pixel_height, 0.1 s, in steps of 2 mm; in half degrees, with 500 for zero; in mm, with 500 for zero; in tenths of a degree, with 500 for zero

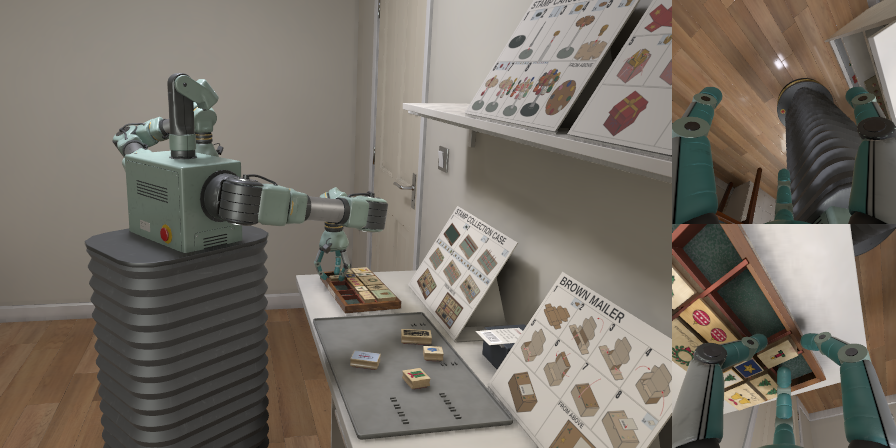R 6 643 1845, 2 100 3, -71 0 71, 45, tips 0 -30 146, 26 15 147, -26 15 147. L -420 394 1956, 0 100 0, 100 0 9, 142, tips 0 82 147, 71 -41 147, -71 -41 147. Base. Camera 1507, 0 25 97, 100 -2 0

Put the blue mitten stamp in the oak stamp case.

R334270437500499500509t500495500i504502500m496502500 L204187557 B500500500
